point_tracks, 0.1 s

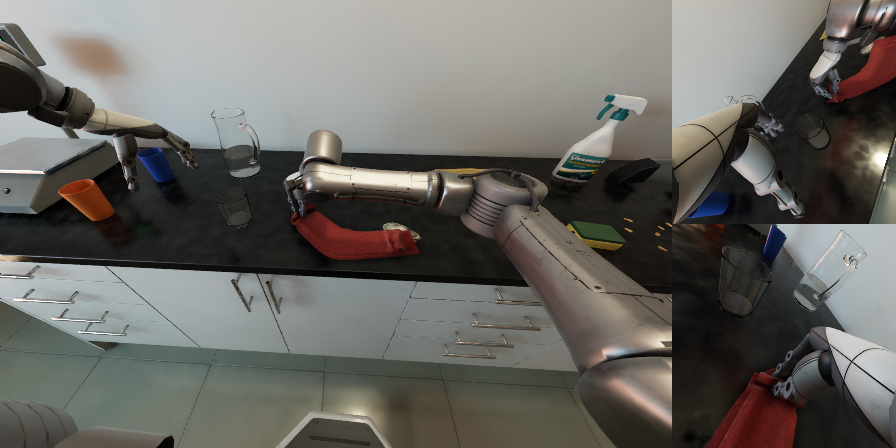R -106 -41 659, 2 75 67, -65 -50 57, 2, tips 16 37 136, 25 55 136, 7 55 137, -11 52 132. L -376 -109 494, 0 73 68, -57 56 -60, 104, tips 9 10 133, 25 -112 135, 7 -112 135, -11 -113 132. Base. Head 5 43. Camera 583, 0 -73 -68
0: (293.2, 172.8, 0.579)
1: (301.2, 211.0, 0.653)
2: (297.0, 207.5, 0.666)
3: (0.016, 0.037, 0.136)
4: (0.025, 0.055, 0.136)
5: (0.007, 0.055, 0.137)
6: (-0.011, 0.052, 0.132)
10: (130.1, 115.9, 0.412)
11: (133.1, 186.5, 0.456)
12: (191.0, 162.2, 0.531)
13: (0.009, 0.010, 0.133)
14: (0.025, -0.112, 0.135)
15: (0.007, -0.112, 0.135)
16: (-0.011, -0.113, 0.132)
base: (0.000, 0.000, 0.000)
head: (0.081, 0.750)

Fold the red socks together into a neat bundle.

0: (293.6, 173.3, 0.580)
1: (301.4, 211.3, 0.654)
2: (297.6, 208.1, 0.665)
3: (0.019, 0.059, 0.129)
4: (0.023, 0.046, 0.132)
5: (0.006, 0.047, 0.133)
6: (-0.011, 0.052, 0.131)
10: (130.2, 115.8, 0.412)
11: (133.2, 186.4, 0.457)
12: (191.1, 162.2, 0.531)
13: (0.008, 0.010, 0.133)
14: (0.025, -0.113, 0.135)
15: (0.007, -0.113, 0.135)
head: (0.083, 0.750)
